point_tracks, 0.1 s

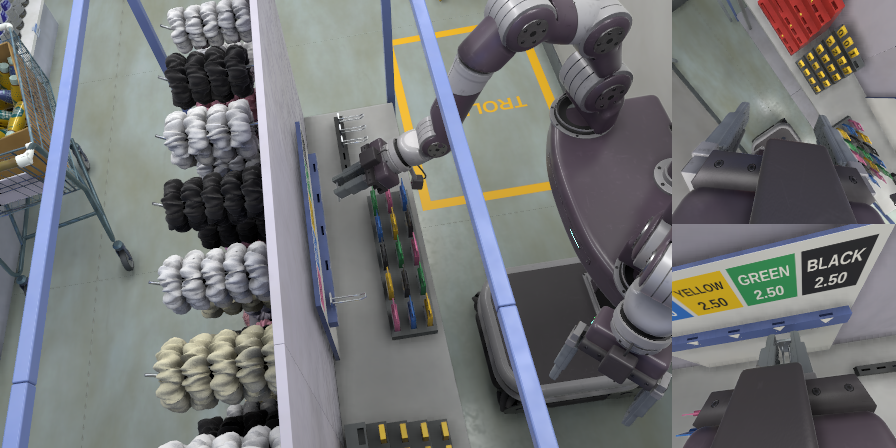R 11 -79 1246, -79 39 46, -12 -85 52, 20. L 352 226 818, -14 74 66, -78 -49 39, 94. Base. Camera 1246, -12 -50 -86
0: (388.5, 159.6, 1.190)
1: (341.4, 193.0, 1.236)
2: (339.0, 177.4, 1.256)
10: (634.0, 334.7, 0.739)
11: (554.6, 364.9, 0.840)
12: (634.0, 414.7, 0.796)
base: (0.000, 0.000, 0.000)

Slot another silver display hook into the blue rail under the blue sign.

0: (390.2, 176.9, 1.153)
1: (341.3, 209.3, 1.200)
2: (339.3, 196.2, 1.216)
10: (634.1, 334.8, 0.739)
11: (554.5, 364.8, 0.840)
12: (633.9, 414.7, 0.796)
